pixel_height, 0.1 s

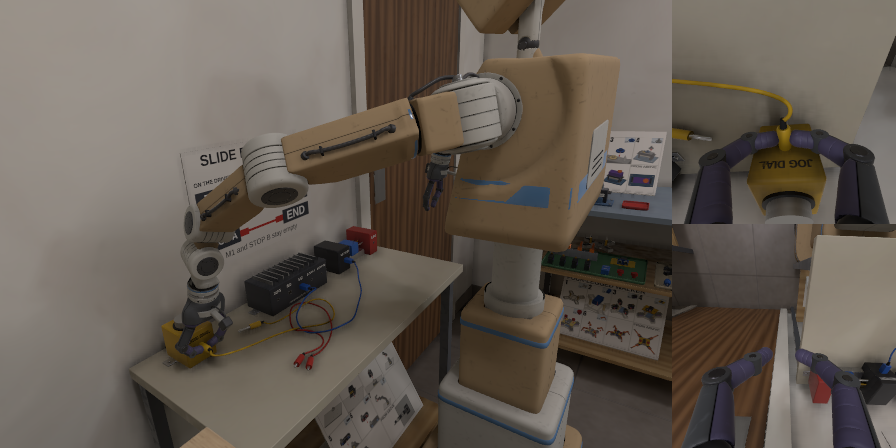R 288 387 1286, -16 98 13, -62 0 -79, 26, tips 0 -21 146, 0 21 146. L -313 517 739, -18 97 15, -63 0 -77, 10, tips 0 14 130, 0 -12 130. Base. Camera 550, -2 32 95, 100 6 0

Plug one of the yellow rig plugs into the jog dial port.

R429204162t500500500i500500500 L204349033500500500508t500505500i500496500 B500500500
